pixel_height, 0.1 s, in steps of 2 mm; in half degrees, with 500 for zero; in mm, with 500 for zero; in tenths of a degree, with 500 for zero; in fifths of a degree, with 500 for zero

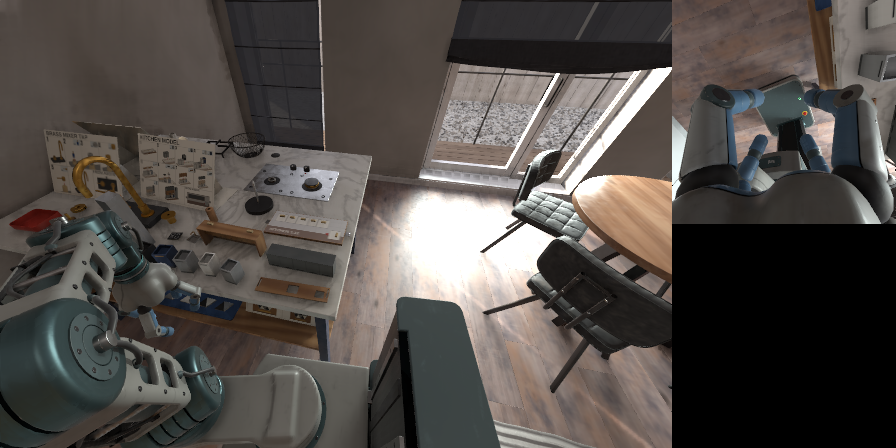R -398 544 274, 0 100 0, 96 0 28, 76, tips 0 -48 158, 48 0 158, 0 48 157, -48 0 157. Base. Head -83 43. Camera 1565, 0 68 73, 100 0 0

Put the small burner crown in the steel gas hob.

R171310511500500500499i500500500m500500500r500500500 B512500474 E500500
